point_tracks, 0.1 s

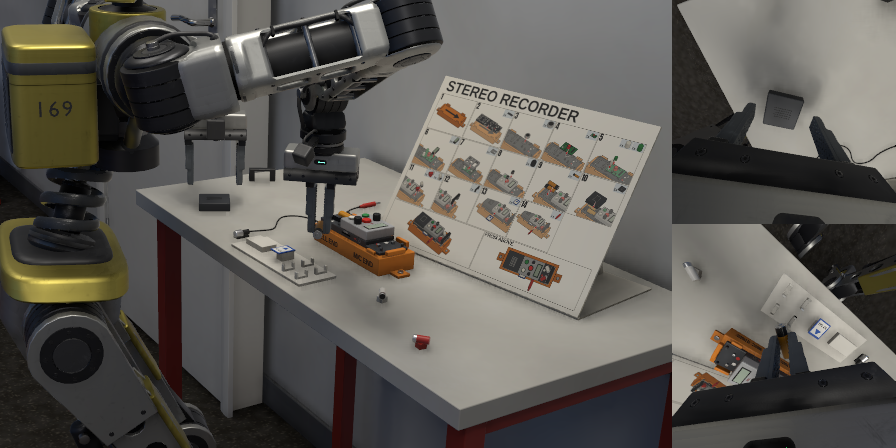R -26 0 1638, -5 94 33, -99 -8 8, 13. L -220 -84 1923, -4 96 27, 99 0 13, 76. Base. Camera 615, 4 -94 -33
0: (321.6, 148.4, 1.599)
1: (328.9, 224.1, 1.637)
2: (307.8, 222.4, 1.640)
10: (214.5, 111.1, 1.891)
11: (240.6, 176.7, 1.930)
12: (187.2, 176.3, 1.917)
base: (0.000, 0.000, 0.000)

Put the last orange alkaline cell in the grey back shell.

0: (323.0, 144.1, 1.603)
1: (328.0, 220.0, 1.640)
2: (311.4, 217.8, 1.646)
10: (214.6, 111.2, 1.891)
11: (240.6, 176.8, 1.930)
12: (187.2, 176.4, 1.916)
